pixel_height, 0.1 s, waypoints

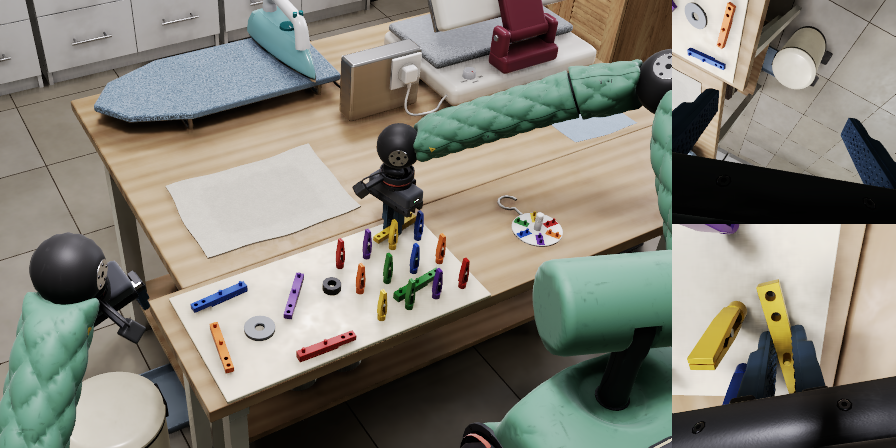R 151 1190 1388, 1 100 0, -69 1 73, 15. L -298 919 846, 0 91 41, -77 26 -58, 110. Base. Camera 1214, 2 65 76, 100 -3 0

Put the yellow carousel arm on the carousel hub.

R393212064500500500486 L105325295500501500500 B500500500
